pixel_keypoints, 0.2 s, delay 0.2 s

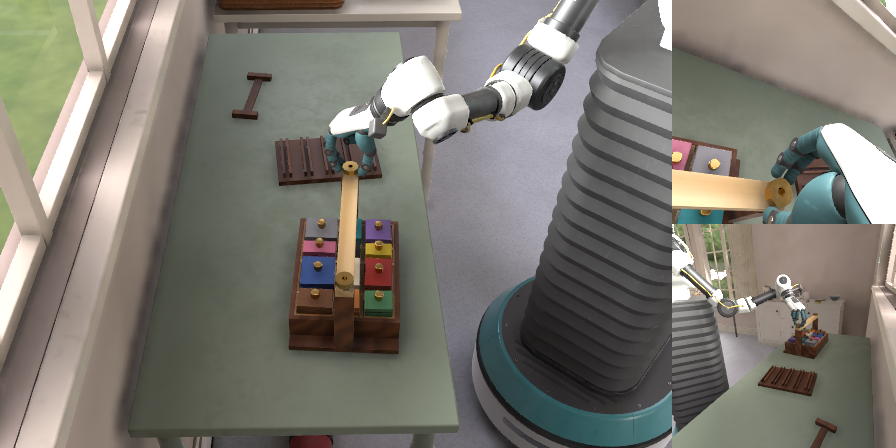R 25 -104 1319, 0 72 70, -89 -31 32, 29, tips 14 23 124, 24 66 125, 6 68 126, -10 42 56, -22 42 51. Base. Camera 1030, 0 -71 -70

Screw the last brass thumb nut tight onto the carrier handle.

R514330500526406512499417489t500501500i500502500m500501500r500499506l501498506 B500500500
